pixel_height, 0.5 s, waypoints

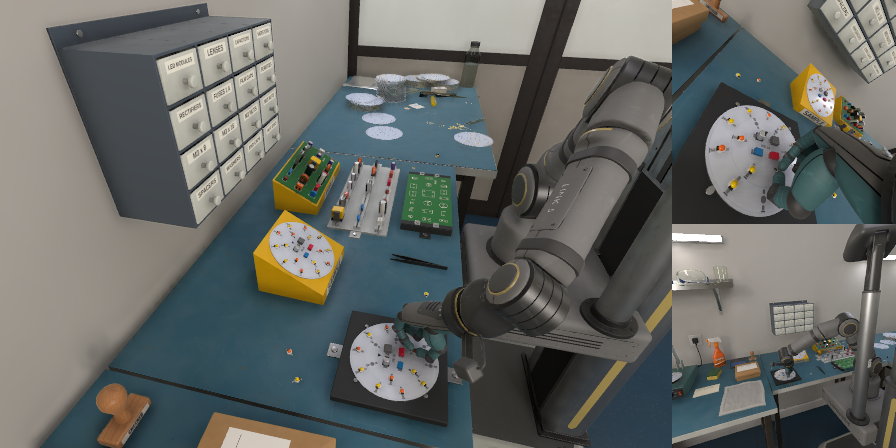R 123 474 343, 0 100 0, -69 0 72, 0, tips 15 28 91, 16 44 92, 6 36 59. Base. Camera 488, 1 58 82, 100 -1 0

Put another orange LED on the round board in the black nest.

R412349014500500500512t499491501i499512500m500500502
